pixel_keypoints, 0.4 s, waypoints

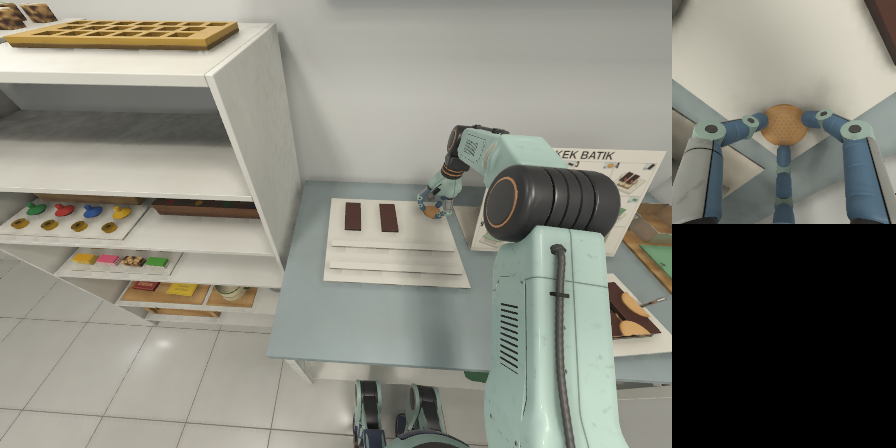R 335 -51 769, -1 64 76, -23 -75 63, 45, tips 0 -29 145, 27 15 146, -27 15 146. Base. Camera 1400, 0 -64 -76

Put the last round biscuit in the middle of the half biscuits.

R609434498600483504592468492t500504499i492496498m507496498 B500500500
